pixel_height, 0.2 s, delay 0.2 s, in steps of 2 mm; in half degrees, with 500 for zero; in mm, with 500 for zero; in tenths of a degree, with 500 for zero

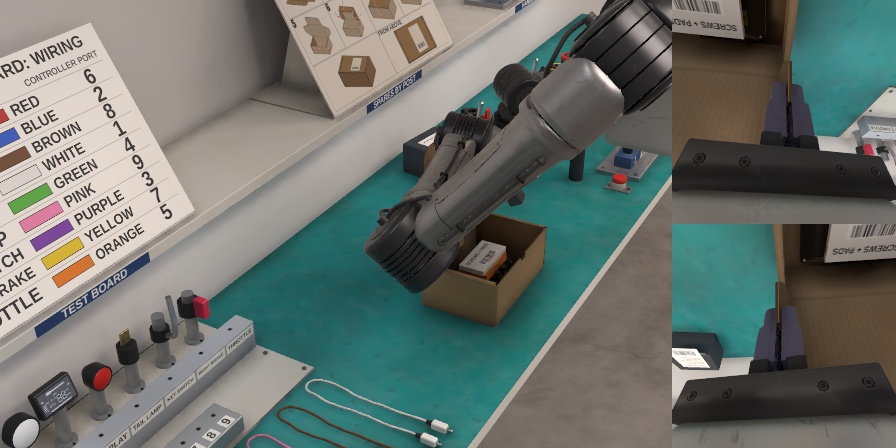R 272 829 1580, -13 99 6, -43 0 -90, 2. L 158 829 1397, -11 99 9, -61 0 -79, 2. Base. Camera 1816, -3 51 86, 100 5 0

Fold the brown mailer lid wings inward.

R502176492504522507498 L457223492504478507498 B500500500
